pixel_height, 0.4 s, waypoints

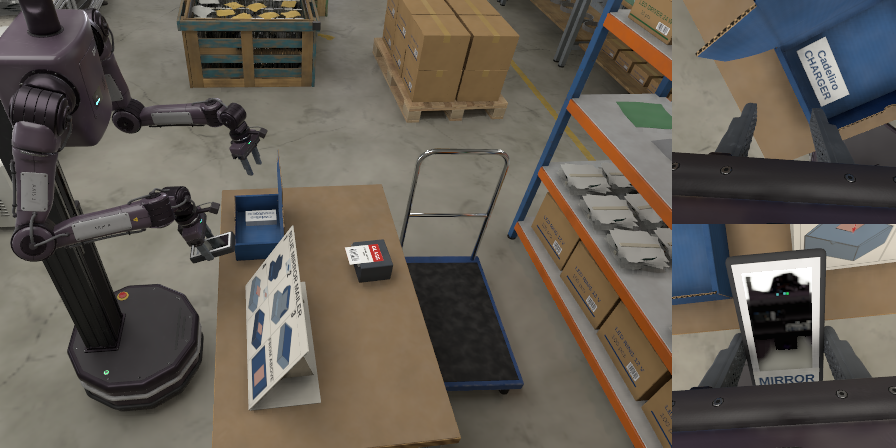R -307 1119 1036, 34 94 4, 12 0 -99, 69. L -216 1091 1400, 27 96 0, -38 11 -92, 50. Base. Camera 1288, 5 69 72, 100 -6 0

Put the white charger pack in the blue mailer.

R218239164494466505491 L258158215505536499492 B500500500
